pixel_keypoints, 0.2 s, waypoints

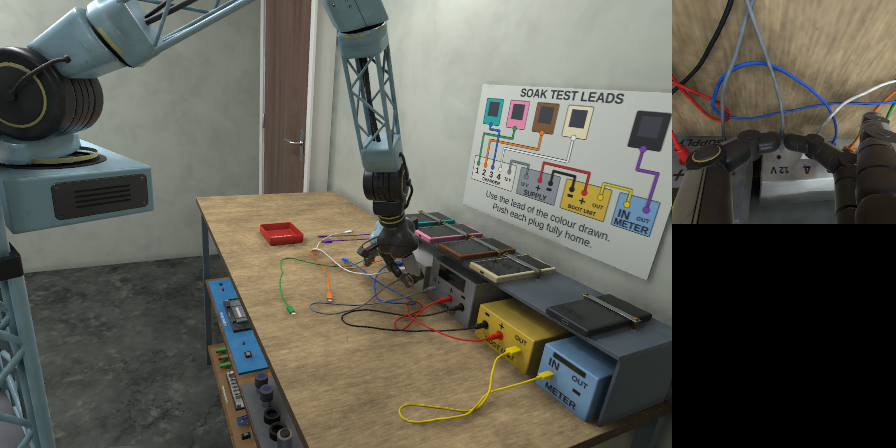R 162 133 1048, 20 80 57, -49 -42 76, 3, tips 0 -16 159, 30 107 171, 0 10 161, -30 94 177. Base. Camera 489, 7 -95 -32

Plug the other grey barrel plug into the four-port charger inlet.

R559523500566580503563576498t500507496i500499500m500490494r500499500 B500500500
